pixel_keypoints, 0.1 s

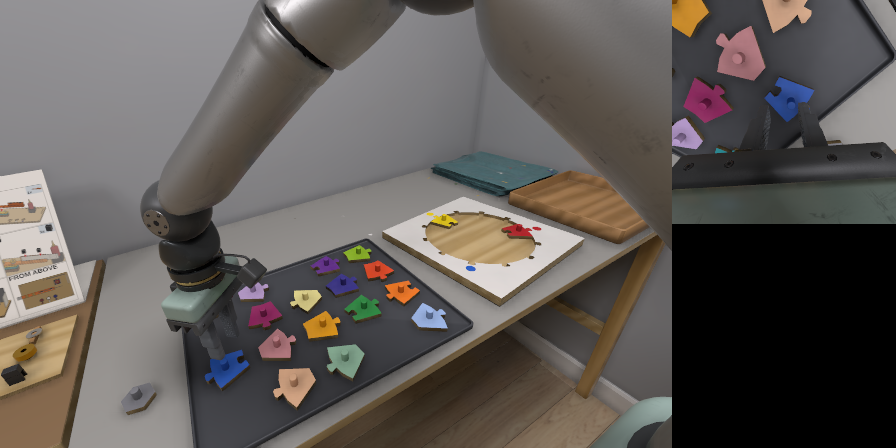R -171 178 483, 8 88 47, -25 48 -84, 32. Base. Camera 437, -7 -88 -47

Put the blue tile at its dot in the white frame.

R362596501393668501374709500
